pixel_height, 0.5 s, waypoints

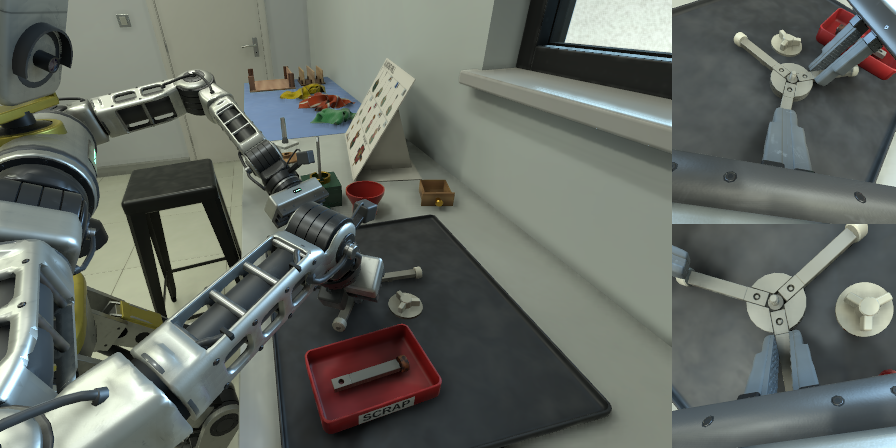R 11 387 401, 17 87 47, 94 0 -34, 13. L -29 360 511, 58 55 -60, -72 0 -69, 0. Base. Camera 414, -2 53 85, 100 4 0

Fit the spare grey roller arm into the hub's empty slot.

R351294024500500500519 L326241053
